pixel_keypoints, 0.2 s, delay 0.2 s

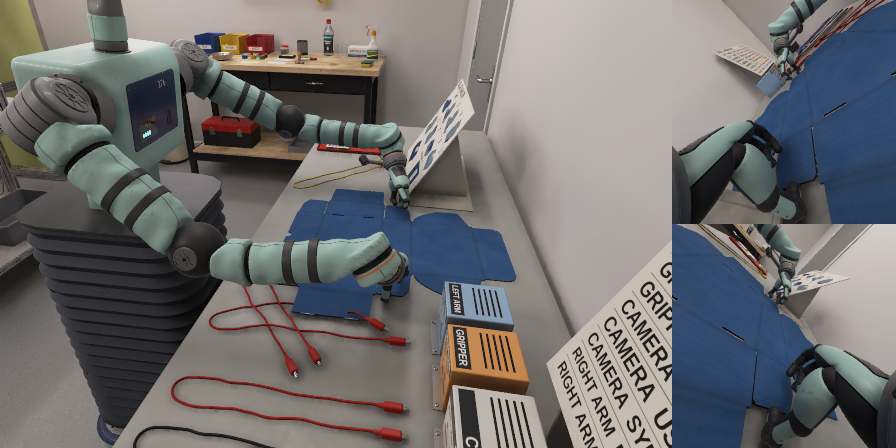R 117 126 829, 11 75 65, 54 -59 59, 28, tips 11 11 91, 13 66 91, 5 36 62. L 169 -40 1116, 5 95 30, -27 -28 92, 27, tips 11 -11 91, 13 -65 91, 5 -36 62. Base. Camera 532, 1 -86 -50

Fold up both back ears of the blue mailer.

R557512494555587501562571490t505505498i500500500m500500500 L561401486559466483565472489t503496498i500499500m500500500
